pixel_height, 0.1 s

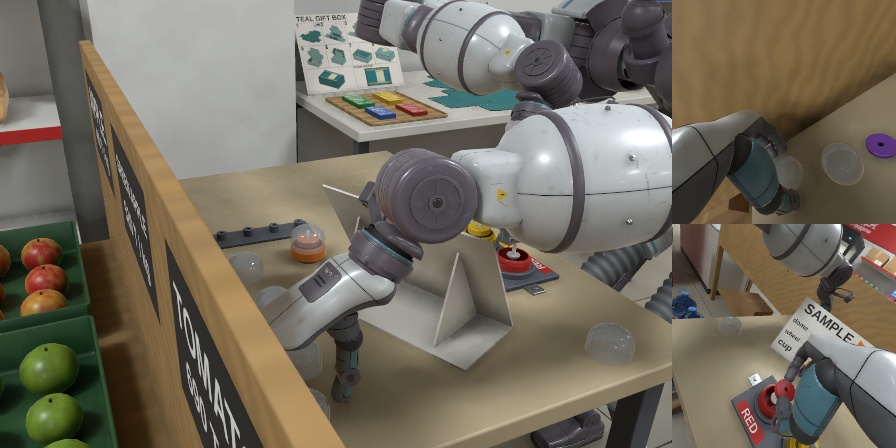R 271 415 842, -2 100 -2, -58 -3 -82, 16, tips 25 33 133, 26 82 136, 9 56 78. L -29 446 518, 0 100 0, 91 0 42, 66, tips 21 -15 153, 30 -101 155, 6 -101 154. Base. Camera 477, 1 43 90, 100 -1 0

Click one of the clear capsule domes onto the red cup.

R512240056500500500484t501512495i502486494m500500500 L302402025500500500493t500495500i500505500m500505500 B500500500
